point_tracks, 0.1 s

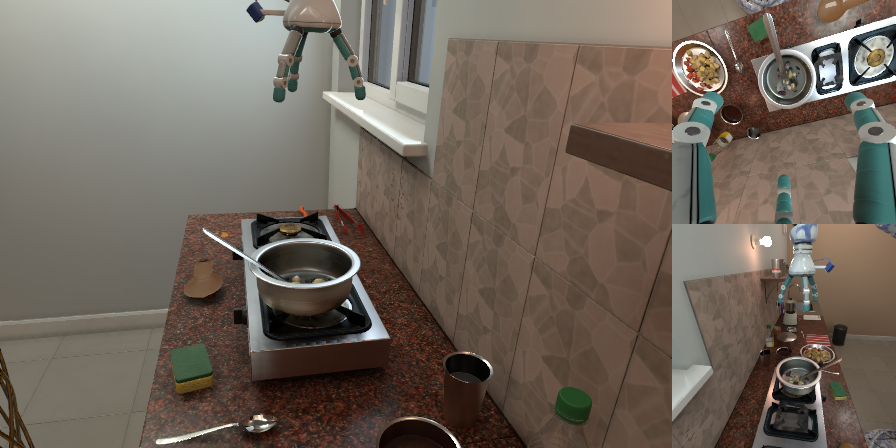R -41 -223 790, -4 93 37, 55 -29 78, 142, tips 0 -82 147, 71 41 147, -71 41 147. Camera 1403, 3 -93 -37
0: (311.4, 9.4, 0.745)
1: (278.8, 92.4, 0.727)
2: (336.6, 85.4, 0.854)
3: (0.000, -0.082, 0.147)
4: (0.071, 0.041, 0.147)
5: (-0.071, 0.041, 0.147)

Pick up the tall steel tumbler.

0: (314.0, 8.7, 0.740)
1: (283.3, 92.1, 0.733)
2: (337.6, 85.0, 0.842)
3: (0.000, -0.070, 0.147)
4: (0.061, 0.035, 0.147)
5: (-0.061, 0.035, 0.147)
